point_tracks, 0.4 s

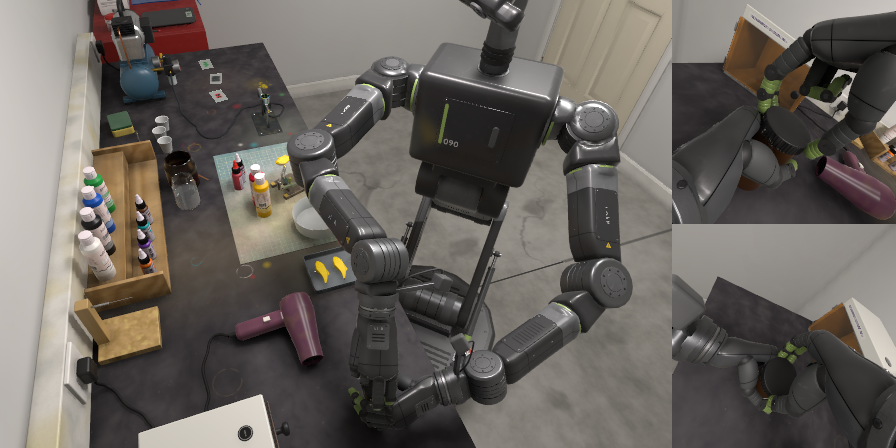R 77 269 778, -1 71 71, -5 71 -71, 55, tips 13 11 124, 25 80 125, 7 81 125, -10 41 57, -22 41 51. L 45 298 831, -82 -10 56, 51 -59 63, 22, tips 15 -26 123, 21 -65 125, 4 -60 123, -12 -63 120, -28 -75 109. Camera 856, 1 -70 -72
0: (386.0, 343.3, 0.693)
1: (379.2, 359.5, 0.805)
2: (380.3, 401.0, 0.752)
3: (0.013, 0.011, 0.124)
4: (0.025, 0.080, 0.125)
5: (0.007, 0.081, 0.125)
6: (-0.010, 0.041, 0.057)
7: (-0.022, 0.041, 0.051)
10: (420.2, 407.1, 0.764)
11: (365.0, 376.2, 0.844)
12: (354.2, 394.7, 0.818)
13: (0.015, -0.026, 0.123)
14: (0.021, -0.065, 0.125)
15: (0.004, -0.060, 0.123)
16: (-0.012, -0.063, 0.120)
17: (-0.028, -0.075, 0.109)

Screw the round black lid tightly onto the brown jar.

0: (386.6, 343.8, 0.693)
1: (380.3, 363.1, 0.800)
2: (380.6, 397.3, 0.757)
3: (0.014, 0.013, 0.124)
4: (0.024, 0.079, 0.125)
5: (0.007, 0.080, 0.125)
6: (-0.011, 0.042, 0.057)
7: (-0.021, 0.041, 0.051)
10: (420.0, 407.1, 0.764)
11: (362.7, 379.8, 0.840)
12: (356.0, 391.6, 0.823)
13: (0.018, -0.052, 0.116)
14: (0.021, -0.055, 0.123)
16: (-0.012, -0.060, 0.119)
17: (-0.027, -0.070, 0.108)
